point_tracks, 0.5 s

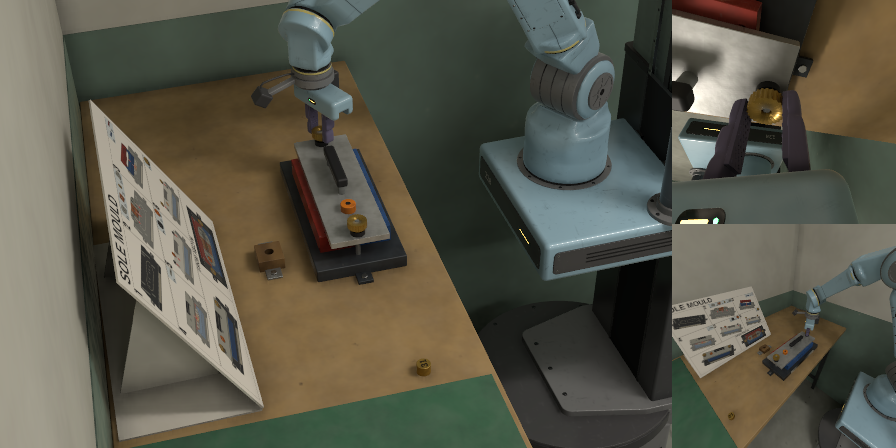R -35 -162 1862, 3 79 61, -63 -46 62, 28. Base. Camera 1106, -4 -79 -62
0: (310.8, 62.2, 1.789)
1: (323.1, 131.4, 1.847)
2: (305.1, 119.7, 1.877)
base: (0.000, 0.000, 0.000)

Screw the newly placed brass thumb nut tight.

0: (313.9, 61.6, 1.790)
1: (321.7, 131.2, 1.848)
2: (312.2, 118.4, 1.880)
